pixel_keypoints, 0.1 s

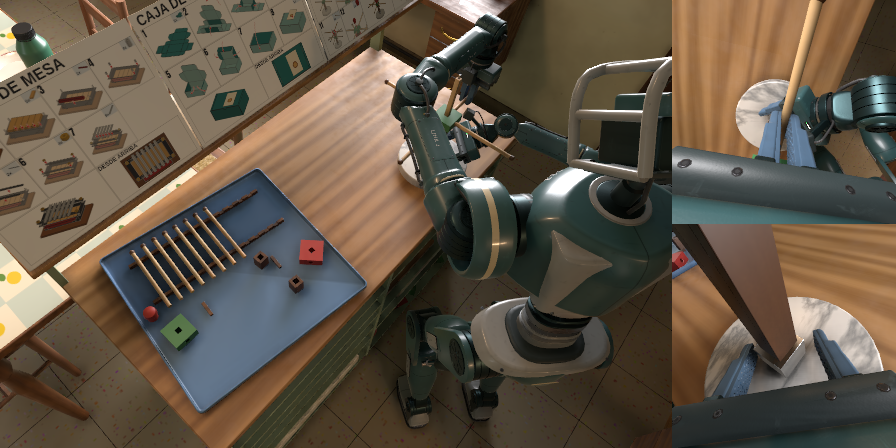R 280 -200 1397, -87 31 38, -7 -84 53, 67. L 350 -339 1306, -4 54 84, 75 57 -33, 9. Base. Camera 1916, 4 -54 -84

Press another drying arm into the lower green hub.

R634379512597421516592388515 L639257501630315501624310499 B500500500
